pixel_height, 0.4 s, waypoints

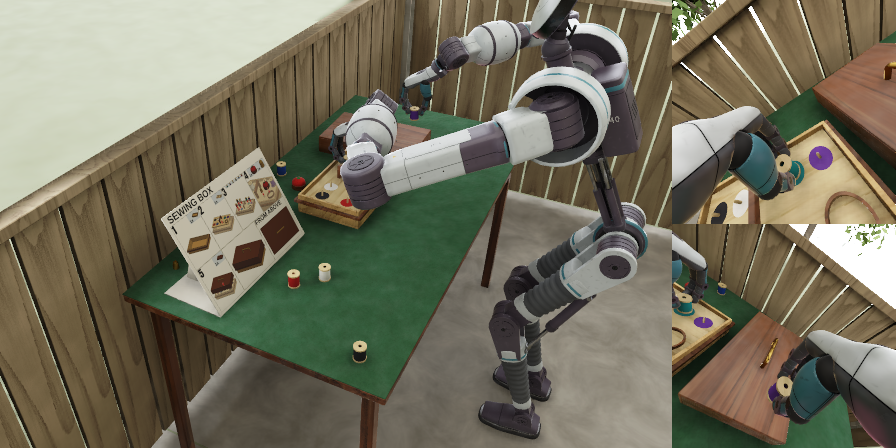R 291 989 2105, 1 100 0, -89 1 45, 24, tips 22 34 153, 30 81 155, 6 76 154. L 48 1062 1878, -1 100 0, 89 1 -45, 24, tips 21 -34 153, 30 -79 155, 6 -76 154. Base. Camera 1158, 0 58 81, 100 -1 0

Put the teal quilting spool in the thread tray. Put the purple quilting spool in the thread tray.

R414109169500500500485t501508498i500492498m500500499 L347158091500500500497t500499500i500501500m500500500 B500500500
